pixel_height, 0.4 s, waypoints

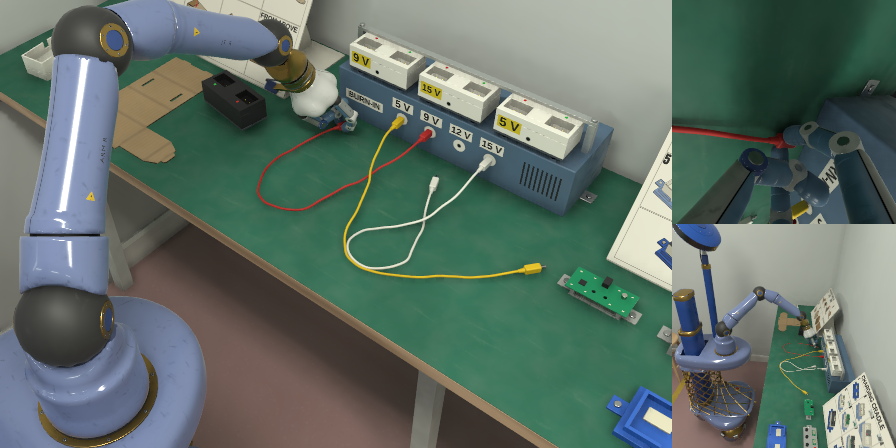R -3 862 1093, 45 86 26, 73 -52 45, 18, tips 0 28 102, 11 2 142, -11 1 142. Base. Camera 877, -1 72 70, 100 1 0

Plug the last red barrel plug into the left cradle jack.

R346094091503481498496t500500501i480499489m520499489 B500500500
